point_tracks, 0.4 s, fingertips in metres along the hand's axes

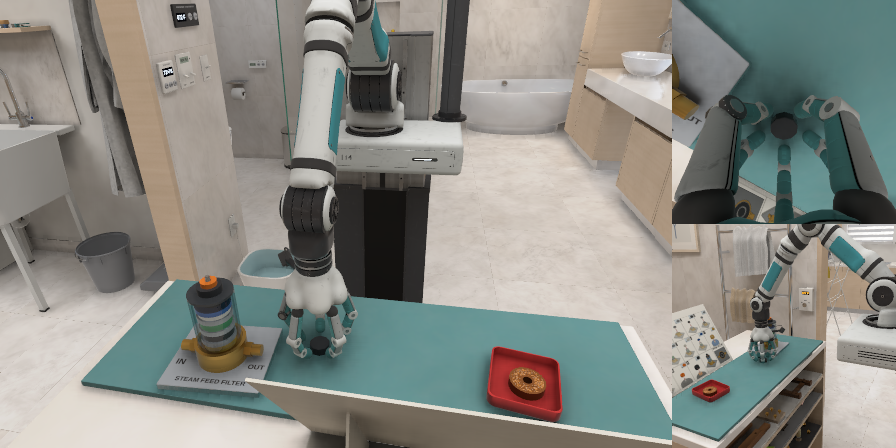R -29 200 750, 4 89 46, 94 12 -31, 51, tips 0 -34 147, 32 -11 147, 19 27 147, -20 27 147, -31 -10 147. Base. Camera 553, -4 -89 -46
0: (313.9, 280.8, 0.694)
1: (299.5, 333.7, 0.761)
2: (337.6, 341.8, 0.739)
3 thumb: (0.000, -0.034, 0.147)
4 index: (0.032, -0.011, 0.147)
5 middle: (0.019, 0.027, 0.147)
6 ring: (-0.020, 0.027, 0.147)
7 little: (-0.031, -0.010, 0.147)
base: (0.000, 0.000, 0.000)

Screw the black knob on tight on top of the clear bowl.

0: (314.5, 284.6, 0.698)
1: (301.3, 337.2, 0.763)
2: (336.5, 344.8, 0.743)
3 thumb: (0.000, -0.031, 0.147)
4 index: (0.029, -0.010, 0.146)
5 middle: (0.018, 0.025, 0.147)
6 ring: (-0.018, 0.025, 0.146)
7 little: (-0.029, -0.010, 0.147)
